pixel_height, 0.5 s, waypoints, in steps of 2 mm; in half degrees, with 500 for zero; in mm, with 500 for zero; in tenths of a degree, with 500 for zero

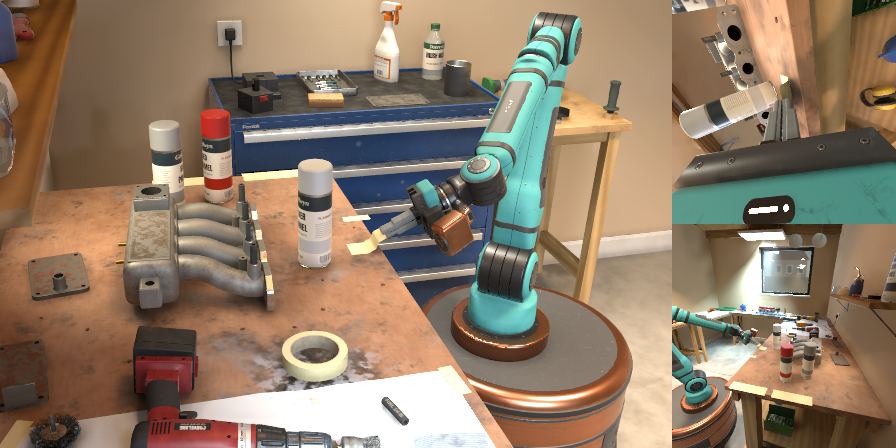R 119 699 1410, -88 43 -22, 41 90 10, 0. Base. Camera 1614, 1 44 90, 100 -2 0

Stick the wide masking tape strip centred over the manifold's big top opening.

R323163525496509488501 B500500500
